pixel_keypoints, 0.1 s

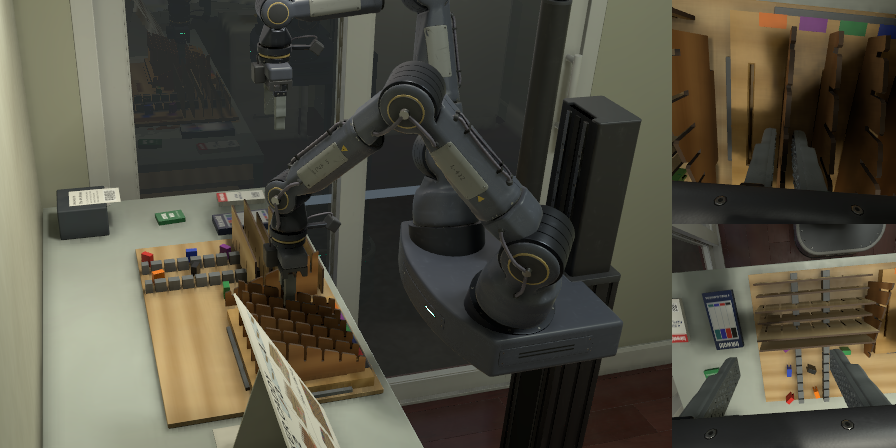R -128 -225 1795, -3 88 47, 29 46 -84, 81. L -92 138 1653, -3 88 47, 28 46 -84, 14. Base. Camera 987, 4 -88 -47

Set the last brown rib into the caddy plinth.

R438254500 L452519498 B500500500
